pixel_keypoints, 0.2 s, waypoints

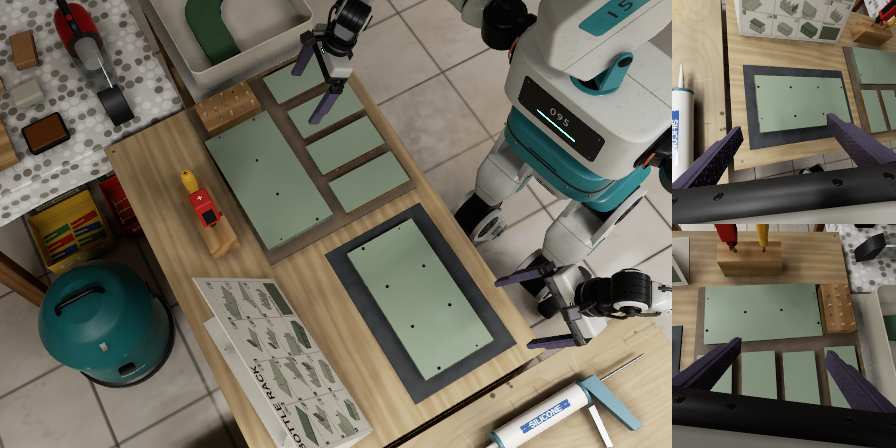R -68 -296 1656, -40 49 77, -30 -87 39, 128. L 360 175 1425, -52 24 82, -47 -88 -4, 128. Base. Camera 1628, -5 -39 -92

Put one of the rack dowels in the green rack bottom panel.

R487256505474345505458268505 L727617500
